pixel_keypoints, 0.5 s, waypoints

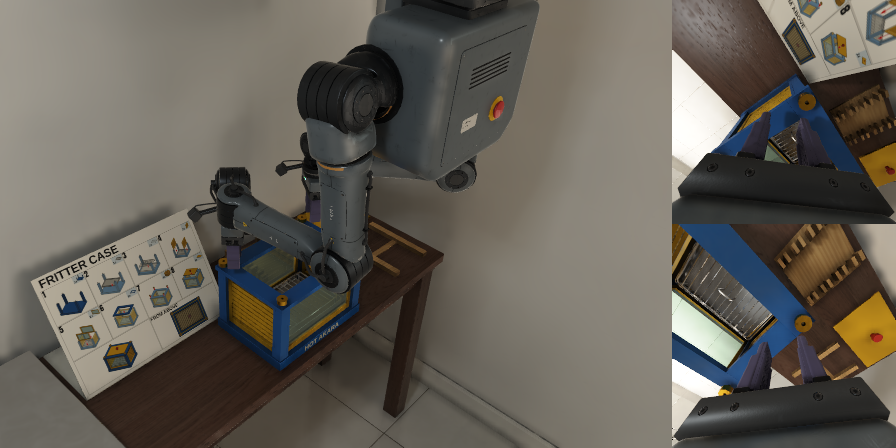R -62 -30 1706, -7 82 57, -26 -57 78, 38. L -242 81 1523, -7 82 57, -5 -57 82, 38. Base. Camera 1195, 7 -82 -57

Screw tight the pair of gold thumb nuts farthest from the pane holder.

R485428494494492501472481486 L403493492395546487414564497 B500500500
